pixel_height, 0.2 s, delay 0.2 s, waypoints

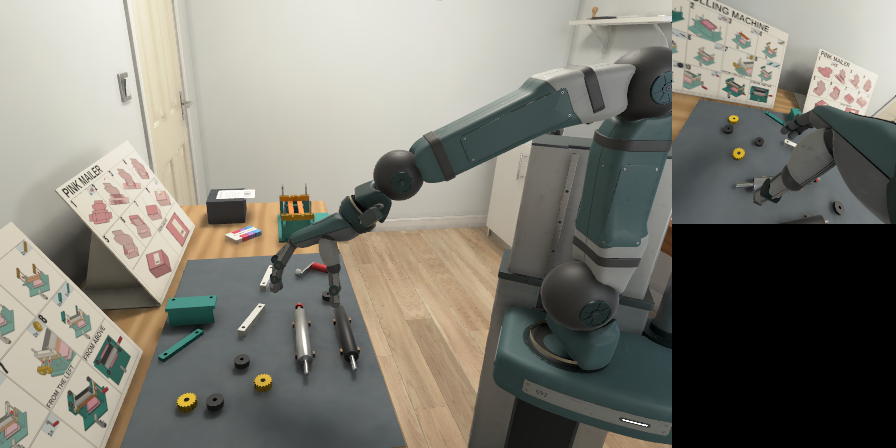R -45 376 602, -16 95 -28, -92 -4 39, 88, tips 15 -6 125, 24 96 126, 6 98 125. Base. Camera 527, 0 39 92, 100 -1 0

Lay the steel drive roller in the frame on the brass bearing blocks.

R306294136513487498481t500512500i500489500m500488500 B500500501
